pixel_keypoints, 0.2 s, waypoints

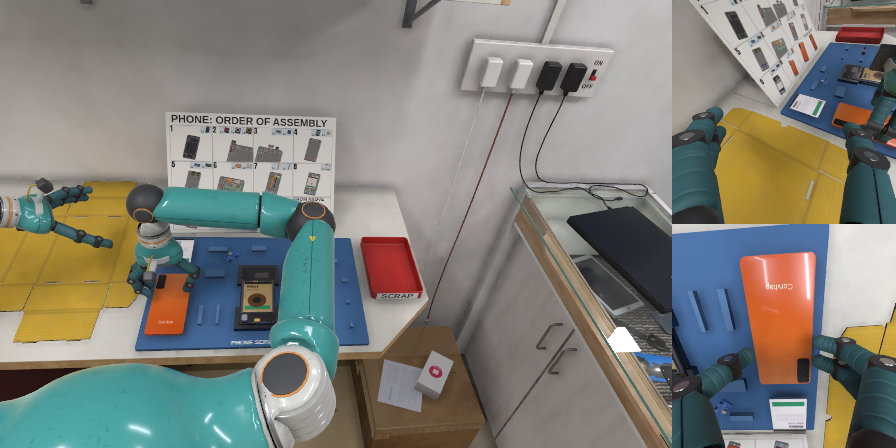R -361 139 1007, -8 75 66, -99 1 -13, 60, tips 0 -39 139, 12 38 139, -12 38 139. L -513 -14 994, 60 5 80, 54 71 -45, 126, tips 0 75 146, 12 -74 147, -12 -74 147. Base. Camera 849, 11 -75 -65

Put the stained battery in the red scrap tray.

R322529492349589492314590493t500501499i500501499m500501499 L196483500 B500500500
